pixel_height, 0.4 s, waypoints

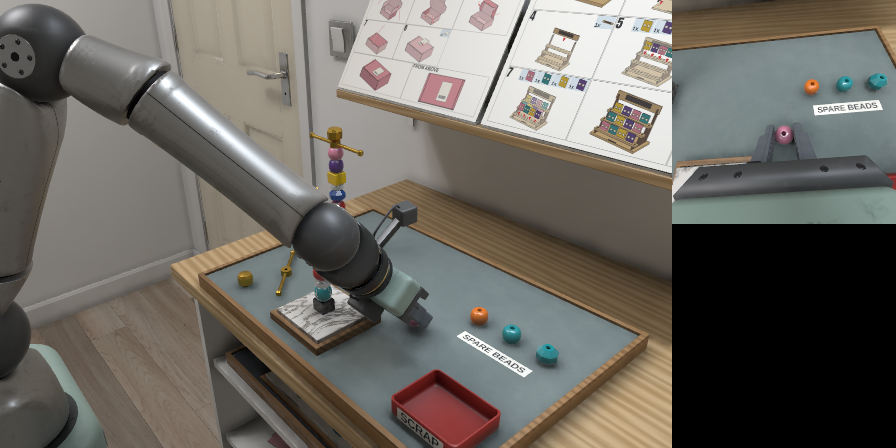R 89 479 678, 51 76 40, 62 0 -79, 26. Camera 525, -2 44 90, 100 4 0

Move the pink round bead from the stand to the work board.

R412317038500500500475
